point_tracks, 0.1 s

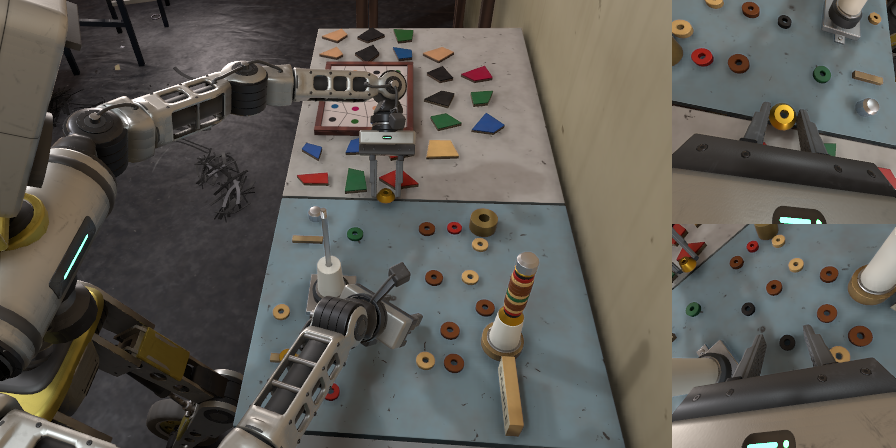R 105 142 945, 48 6 87, 77 44 -46, 53. L 101 -66 1163, -2 100 6, -100 -3 9, 37. Base. Camera 848, -5 -67 -74
0: (367.3, 315.5, 0.840)
1: (381.1, 298.2, 0.961)
2: (417.3, 320.7, 0.928)
10: (386.4, 130.9, 1.156)
11: (370.8, 190.1, 1.166)
12: (399.1, 190.7, 1.160)
base: (0.000, 0.000, 0.000)

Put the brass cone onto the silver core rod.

0: (367.3, 315.4, 0.840)
1: (381.1, 298.1, 0.961)
2: (417.3, 320.5, 0.928)
10: (380.2, 125.1, 1.111)
11: (375.5, 187.1, 1.118)
12: (385.7, 187.0, 1.117)
